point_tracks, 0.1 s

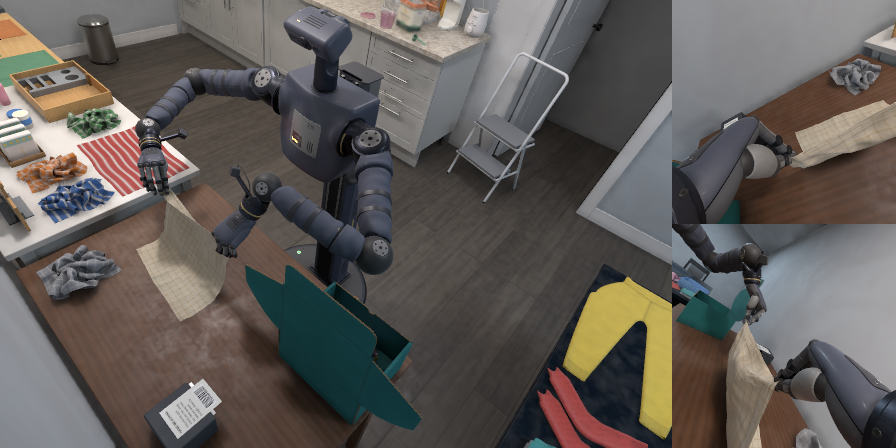R -518 -102 1209, 15 98 15, 35 9 -93, 0, tips 15 43 125, 21 52 126, 5 47 126, -13 47 122, -28 49 110. L -297 60 1082, -25 56 79, 67 -49 56, 0, tips 15 -48 124, 25 -50 126, 3 -48 125, -13 -47 121, -27 -49 109. Base. Camera 1057, 11 -70 -71
0: (154.8, 149.2, 1.191)
1: (163.7, 189.1, 1.219)
2: (163.4, 189.1, 1.200)
3: (0.015, 0.043, 0.125)
4: (0.021, 0.052, 0.126)
5: (0.005, 0.047, 0.126)
6: (-0.013, 0.047, 0.122)
7: (-0.028, 0.049, 0.110)
10: (226.4, 219.8, 0.988)
11: (228.0, 243.1, 1.088)
12: (222.0, 247.0, 1.077)
13: (0.015, -0.048, 0.124)
14: (0.025, -0.050, 0.126)
15: (0.003, -0.048, 0.125)
16: (-0.013, -0.047, 0.121)
17: (-0.027, -0.049, 0.109)
base: (0.000, 0.000, 0.000)

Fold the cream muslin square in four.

0: (160.0, 150.7, 1.208)
1: (168.4, 190.0, 1.235)
2: (168.1, 190.1, 1.216)
3: (0.018, 0.070, 0.114)
4: (0.020, 0.035, 0.119)
5: (0.005, 0.041, 0.122)
6: (-0.013, 0.048, 0.122)
7: (-0.027, 0.049, 0.109)
10: (230.5, 221.6, 1.003)
11: (232.6, 243.7, 1.105)
12: (226.7, 247.6, 1.094)
13: (0.018, -0.068, 0.114)
14: (0.020, -0.037, 0.120)
15: (0.005, -0.042, 0.122)
